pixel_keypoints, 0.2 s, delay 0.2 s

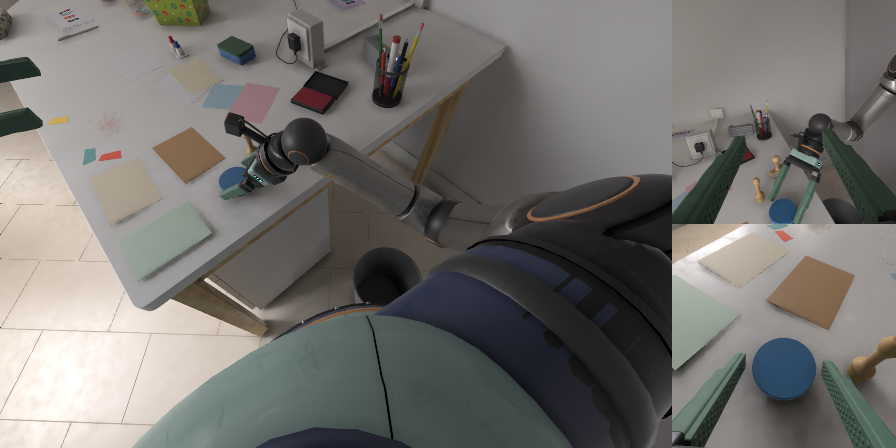R -206 -96 556, -70 11 70, 32 -83 46, 80. L -328 -137 279, 88 -37 28, 46 79 -40, 80. Camera 1225, 0 -48 -88

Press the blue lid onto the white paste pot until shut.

R440388414 L091349500
